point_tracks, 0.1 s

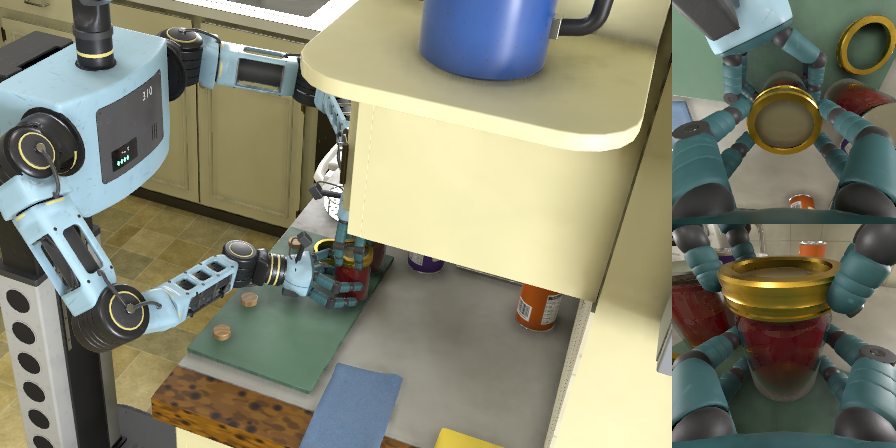R 28 108 1631, 95 16 26, 13 56 -82, 61, tips 19 -38 131, 19 39 131, -19 39 131, -19 -40 131. L 33 49 1590, -6 83 56, 25 -53 81, 58, tips 19 38 131, 19 -37 131, -19 -37 131, -19 37 131. Base. Camera 1041, 7 -83 -56
0: (288.8, 270.8, 1.600)
1: (346.5, 266.9, 1.664)
2: (352.7, 293.2, 1.598)
3: (0.019, -0.038, 0.131)
4: (0.019, 0.039, 0.131)
5: (-0.019, 0.039, 0.131)
6: (-0.019, -0.040, 0.131)
10: (358.1, 194.6, 1.524)
11: (357.8, 237.8, 1.622)
12: (347.9, 260.9, 1.559)
13: (0.019, 0.038, 0.131)
14: (0.019, -0.037, 0.131)
15: (-0.019, -0.037, 0.131)
16: (-0.019, 0.037, 0.131)
base: (0.000, 0.000, 0.000)

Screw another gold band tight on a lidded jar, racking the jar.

0: (289.2, 274.1, 1.594)
1: (345.8, 269.5, 1.658)
2: (353.3, 290.9, 1.604)
3: (0.018, -0.024, 0.129)
4: (0.019, 0.014, 0.127)
5: (-0.019, 0.015, 0.127)
6: (-0.019, -0.013, 0.126)
10: (358.2, 195.6, 1.524)
11: (365.7, 244.5, 1.608)
12: (340.0, 255.8, 1.573)
13: (0.019, 0.023, 0.129)
14: (0.019, -0.012, 0.126)
15: (-0.019, -0.014, 0.126)
16: (-0.019, 0.012, 0.126)
